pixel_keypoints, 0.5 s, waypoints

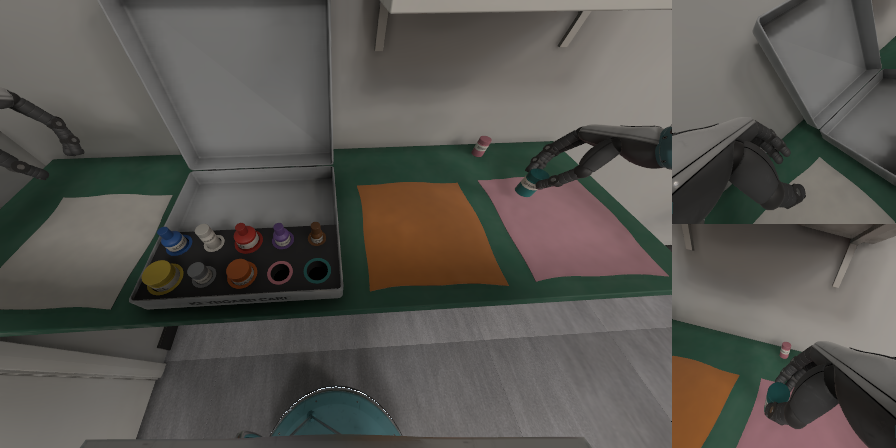R 384 -93 421, -45 46 76, 16 -80 58, 26, tips 15 25 124, 21 66 126, 4 66 125. L -439 -102 348, 21 60 77, -15 80 -58, 43, tips 15 -18 124, 21 -76 126, 4 -76 126. Base. Camera 374, 0 -59 -81

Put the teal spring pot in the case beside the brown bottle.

R707369352641483337626463321t501511498i499491498m500499500 L117272501t500500500i500500500m500500500 B500500500
